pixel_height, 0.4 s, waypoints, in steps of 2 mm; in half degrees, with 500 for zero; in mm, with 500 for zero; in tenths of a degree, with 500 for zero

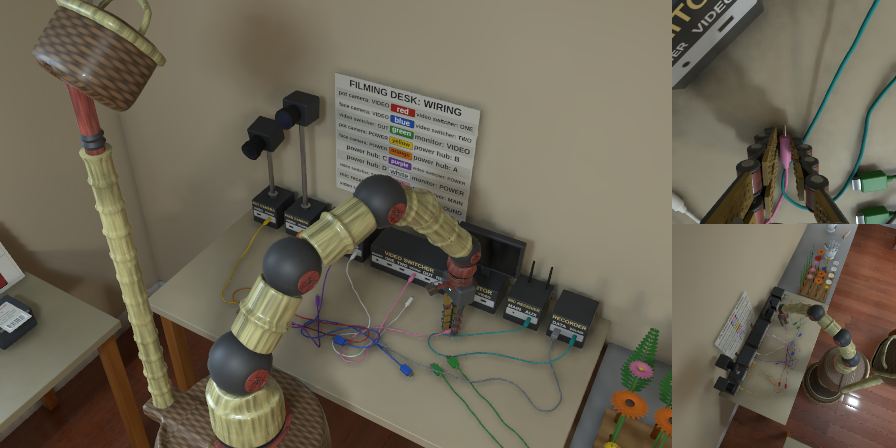R 305 1388 1271, -1 100 -1, 35 0 -94, 15. Base. Camera 2271, -1 63 78, 100 1 0

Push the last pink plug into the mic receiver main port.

R448327441500499501500 B500500500
